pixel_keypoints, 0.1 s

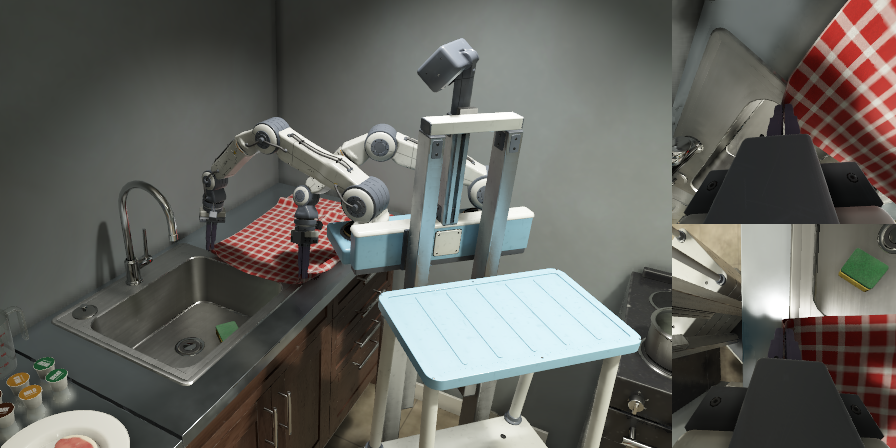R -102 157 1747, -4 100 5, -83 -6 56, 3. L -423 75 1887, -16 89 42, 95 2 32, 2. Camera 1886, 3 -89 -45

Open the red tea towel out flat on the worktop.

R468516500468574502465573499 L376484501376532499373532501
